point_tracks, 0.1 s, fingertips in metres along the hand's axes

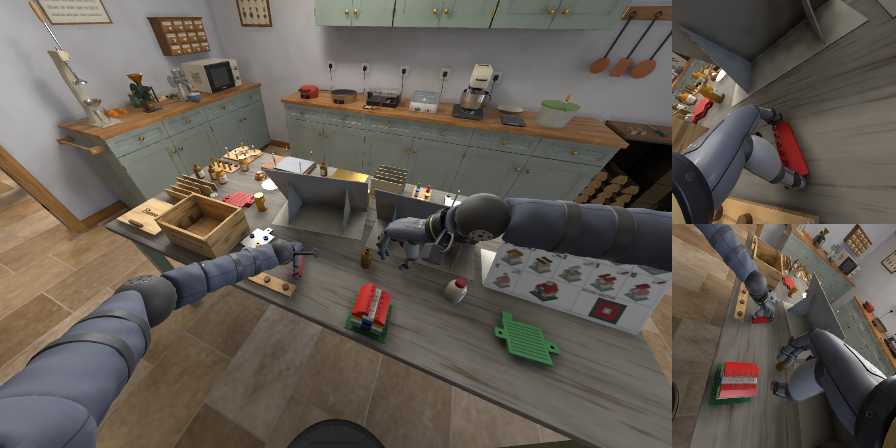R 135 82 527, -4 72 69, -69 -52 51, 31, tips 15 23 125, 24 68 126, 6 69 126, -10 40 66, -22 39 60. L -144 153 856, 0 73 68, -1 68 -73, 92, tips 15 7 124, 24 -100 125, 6 -100 125, -10 -40 65, -21 -39 59. Base. Head 0 43. Camera 712, 0 -73 -68
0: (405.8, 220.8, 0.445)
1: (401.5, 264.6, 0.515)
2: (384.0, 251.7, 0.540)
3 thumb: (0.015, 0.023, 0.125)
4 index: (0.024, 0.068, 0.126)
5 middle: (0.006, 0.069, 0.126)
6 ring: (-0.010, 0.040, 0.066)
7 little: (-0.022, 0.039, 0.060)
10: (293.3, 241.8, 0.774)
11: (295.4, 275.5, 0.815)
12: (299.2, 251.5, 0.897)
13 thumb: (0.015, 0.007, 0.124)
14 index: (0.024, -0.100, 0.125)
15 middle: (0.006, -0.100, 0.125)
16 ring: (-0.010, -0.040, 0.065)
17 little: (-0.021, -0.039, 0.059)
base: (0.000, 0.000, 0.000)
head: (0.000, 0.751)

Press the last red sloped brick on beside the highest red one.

0: (392.9, 240.5, 0.483)
1: (388.9, 276.3, 0.559)
2: (373.8, 267.1, 0.576)
3 thumb: (0.016, 0.031, 0.123)
4 index: (0.024, 0.062, 0.125)
5 middle: (0.006, 0.063, 0.124)
6 ring: (-0.010, 0.040, 0.065)
7 little: (-0.021, 0.039, 0.059)
10: (293.2, 241.8, 0.775)
11: (295.6, 273.5, 0.822)
12: (298.8, 253.2, 0.892)
13 thumb: (0.016, -0.035, 0.124)
14 index: (0.023, -0.081, 0.127)
15 middle: (0.006, -0.081, 0.124)
16 ring: (-0.010, -0.040, 0.063)
17 little: (-0.020, -0.040, 0.056)
base: (0.000, 0.000, -0.001)
head: (0.002, 0.751)
